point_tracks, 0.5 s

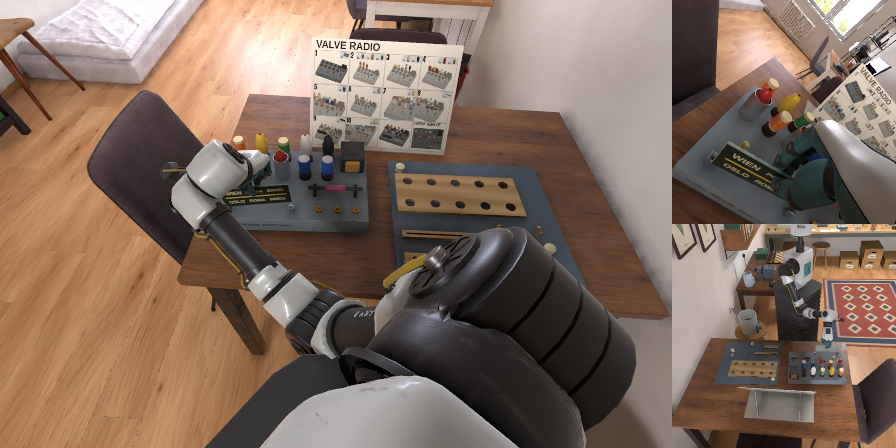R -190 -81 751, 6 51 86, 1 -86 51, 0, tips 15 38 124, 24 52 126, 6 54 125, -10 43 56, -22 42 50. Base. Head -49 53. Camera 698, 2 -59 -81
0: (234.8, 150.9, 0.647)
1: (251.1, 191.1, 0.745)
2: (252.3, 184.0, 0.756)
3: (0.015, 0.038, 0.124)
4: (0.024, 0.052, 0.126)
5: (0.006, 0.054, 0.125)
6: (-0.010, 0.043, 0.056)
7: (-0.022, 0.042, 0.050)
base: (0.000, 0.000, 0.000)
head: (-0.852, 0.918)

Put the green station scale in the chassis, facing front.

0: (234.2, 151.1, 0.650)
1: (250.7, 190.6, 0.749)
2: (252.6, 183.5, 0.759)
3: (0.018, 0.051, 0.119)
4: (0.022, 0.044, 0.123)
5: (0.005, 0.049, 0.123)
7: (-0.021, 0.041, 0.051)
head: (-0.853, 0.916)
